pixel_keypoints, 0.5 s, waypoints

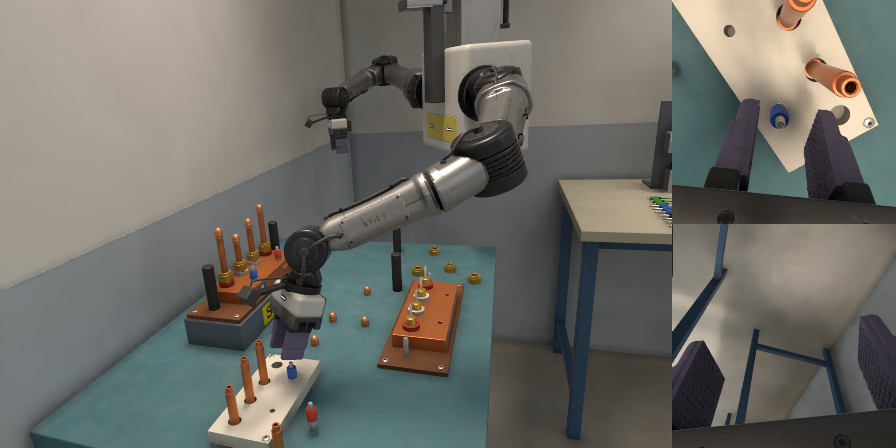R 11 -272 1658, 8 95 30, -18 -28 94, 94. L -83 208 788, -22 97 12, -51 -22 83, 34. Base. Camera 519, -8 -95 -30

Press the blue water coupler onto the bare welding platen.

R499334500 L467612514446699513460721514 B500500500
